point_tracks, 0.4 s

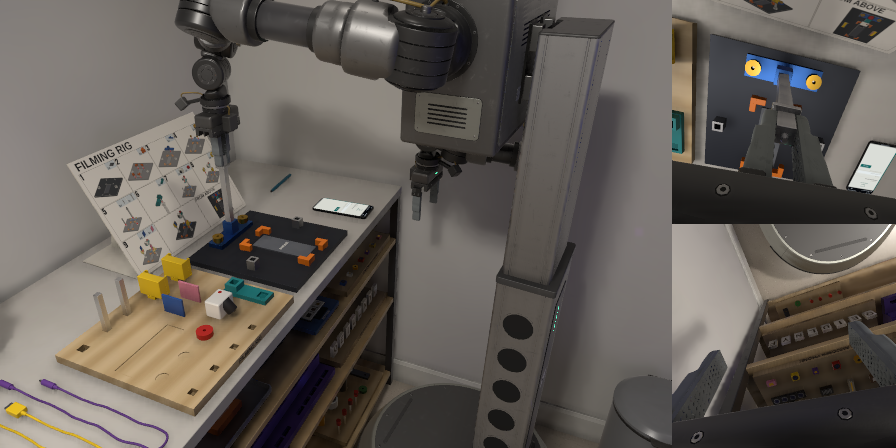R 247 -47 1493, 2 88 48, -51 42 -75, 110. L -273 -155 1297, 1 88 47, 42 -43 80, 15. Base. Camera 703, -2 -88 -48
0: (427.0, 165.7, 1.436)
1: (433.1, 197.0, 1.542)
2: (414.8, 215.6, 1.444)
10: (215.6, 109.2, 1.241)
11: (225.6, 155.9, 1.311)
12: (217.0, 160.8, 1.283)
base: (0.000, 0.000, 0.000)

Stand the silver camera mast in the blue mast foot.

0: (427.0, 165.7, 1.436)
1: (433.2, 197.0, 1.542)
2: (414.8, 215.6, 1.444)
10: (216.3, 113.4, 1.241)
11: (224.8, 160.8, 1.306)
12: (219.9, 163.7, 1.290)
